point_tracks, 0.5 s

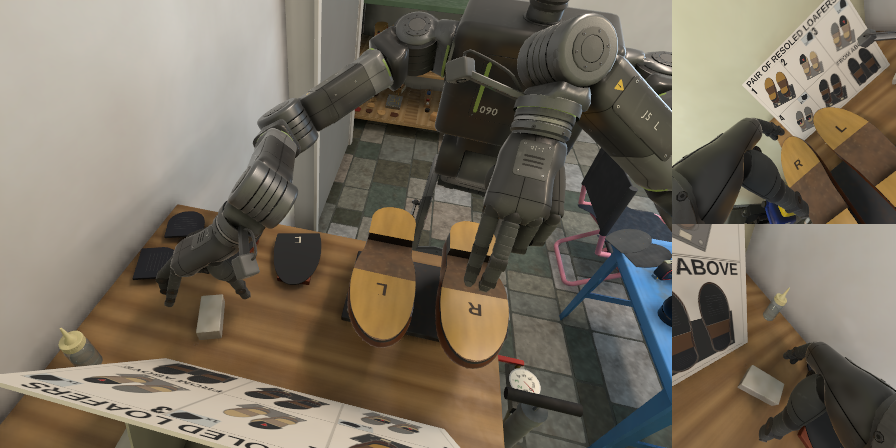R -208 114 631, -5 72 70, -99 3 -10, 96, tips 15 -12 123, 24 106 124, 6 106 126, -9 40 66, -21 39 59. L 183 25 482, -4 71 70, 36 -64 68, 96, tips 15 12 123, 23 -106 124, 6 -106 125, -10 -40 66, -21 -39 60. Base. Camera 578, 4 -71 -70
0: (191.1, 243.1, 0.547)
1: (243.2, 292.0, 0.636)
2: (169.5, 295.3, 0.625)
3: (0.015, -0.012, 0.123)
4: (0.024, 0.106, 0.124)
5: (0.006, 0.106, 0.126)
6: (-0.009, 0.040, 0.066)
7: (-0.021, 0.039, 0.059)
10: (518.5, 163.4, 0.398)
11: (487.2, 213.6, 0.521)
12: (477.5, 277.7, 0.443)
13: (0.015, 0.012, 0.123)
14: (0.023, -0.106, 0.124)
15: (0.006, -0.106, 0.125)
16: (-0.010, -0.040, 0.066)
17: (-0.021, -0.039, 0.060)
base: (0.000, 0.000, 0.000)

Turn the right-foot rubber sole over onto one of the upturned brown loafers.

0: (207.0, 187.7, 0.610)
1: (249.4, 248.1, 0.684)
2: (190.4, 232.6, 0.704)
4: (0.024, 0.105, 0.124)
5: (0.006, 0.107, 0.126)
10: (518.2, 163.4, 0.398)
11: (486.9, 213.6, 0.522)
12: (477.2, 277.6, 0.443)
17: (-0.021, -0.039, 0.061)
